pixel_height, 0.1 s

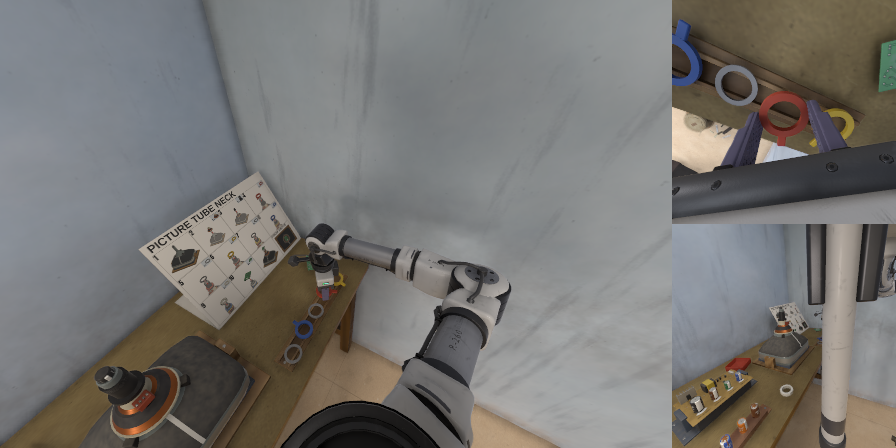R -38 673 456, 0 100 0, -18 0 98, 51. Base. Head 13 41. Camera 728, 0 66 75, 100 0 0

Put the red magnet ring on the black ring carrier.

R315287092500504500492 B500500500 E501500
